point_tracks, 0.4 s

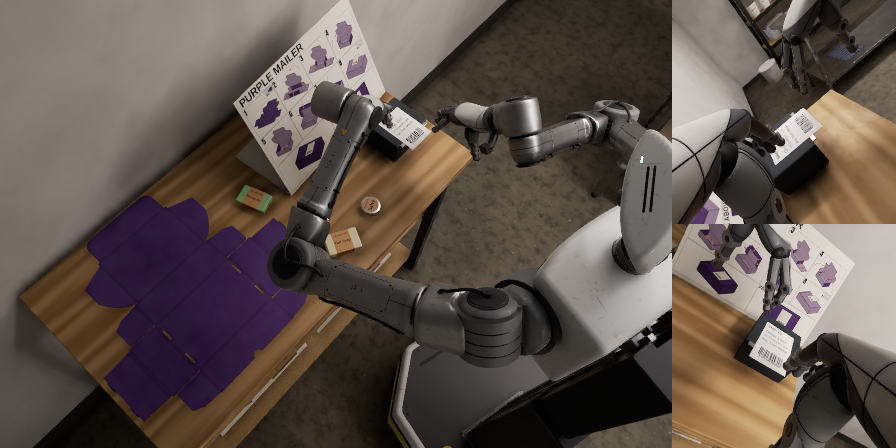R 293 -199 1403, -2 43 90, -67 -68 31, 104, tips 9 -10 133, 25 112 135, 6 113 135, -11 113 131. L 80 -214 1396, -2 43 90, -74 60 -31, 104, tips 9 10 133, 25 -112 135, 7 -113 135, -11 -113 131. Base. Camera 1303, 2 -43 -90
0: (466.2, 111.6, 1.295)
1: (473.9, 157.6, 1.384)
2: (436.7, 125.5, 1.422)
3: (0.009, -0.010, 0.133)
4: (0.025, 0.112, 0.135)
5: (0.006, 0.113, 0.135)
6: (-0.011, 0.113, 0.131)
10: (372.1, 104.0, 1.287)
11: (349.4, 148.8, 1.377)
12: (386.4, 120.9, 1.414)
13: (0.009, 0.010, 0.133)
14: (0.025, -0.112, 0.135)
15: (0.007, -0.113, 0.135)
16: (-0.011, -0.113, 0.131)
base: (0.000, 0.000, 0.000)

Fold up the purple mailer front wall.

0: (466.1, 111.8, 1.294)
1: (473.8, 157.8, 1.384)
2: (436.6, 125.7, 1.422)
5: (0.007, 0.113, 0.135)
10: (371.9, 104.2, 1.287)
11: (349.2, 149.0, 1.376)
12: (386.2, 121.1, 1.414)
base: (-0.018, 0.119, 0.076)
